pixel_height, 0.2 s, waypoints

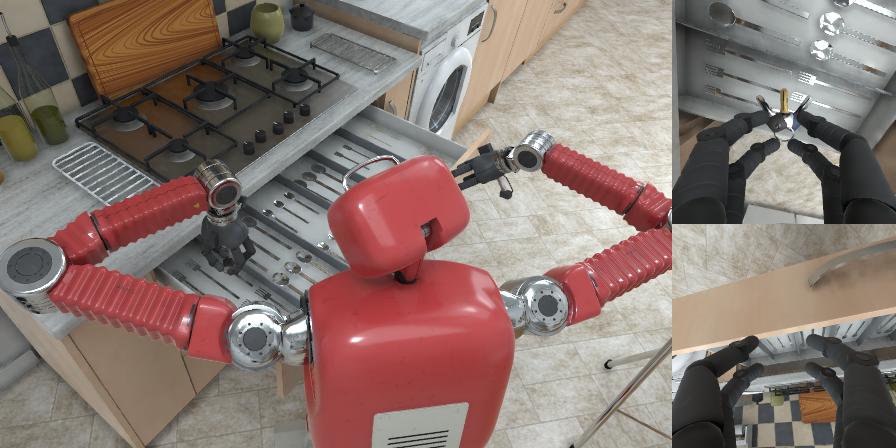R 361 824 958, -48 75 45, -74 -7 -66, 52, tips 18 -35 147, 18 33 147, -18 33 147, -18 -33 147. L -195 860 678, -2 100 -1, 94 1 -35, 30, tips 19 21 147, 18 -24 146, -18 -12 147, -18 12 146. Camera 1021, 4 73 68, 100 -5 0

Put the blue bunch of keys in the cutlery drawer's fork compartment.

R455199107519485511499t500502500i500500500m500500500r500500500 L236289071500502499486t500492498i500509498m500510496r500491496
